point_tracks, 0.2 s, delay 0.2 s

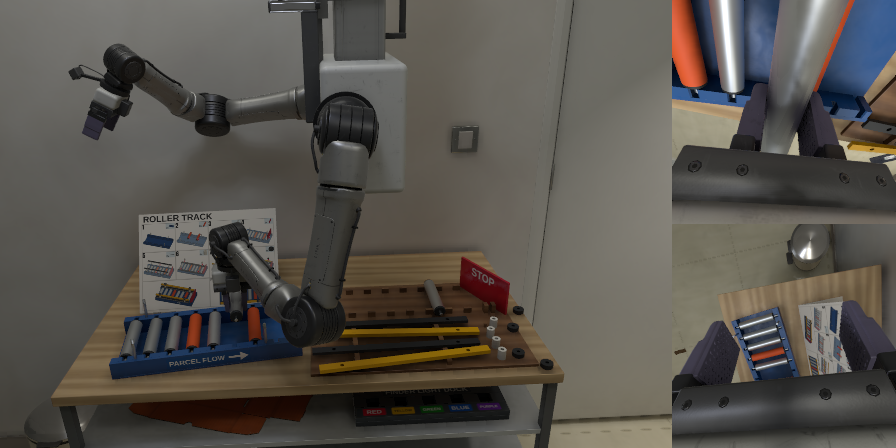R -583 -237 1349, -48 82 31, -3 -37 93, 94. L -248 198 1359, 3 93 37, 99 -9 14, 30. Base. Camera 810, -3 -93 -37
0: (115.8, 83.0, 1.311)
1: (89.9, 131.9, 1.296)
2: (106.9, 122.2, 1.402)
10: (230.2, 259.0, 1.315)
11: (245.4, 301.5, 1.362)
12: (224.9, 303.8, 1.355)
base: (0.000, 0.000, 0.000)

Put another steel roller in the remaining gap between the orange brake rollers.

0: (115.7, 82.9, 1.311)
1: (89.9, 131.8, 1.296)
2: (106.8, 122.2, 1.402)
10: (225.9, 262.4, 1.312)
11: (239.7, 305.0, 1.360)
12: (221.5, 307.0, 1.353)
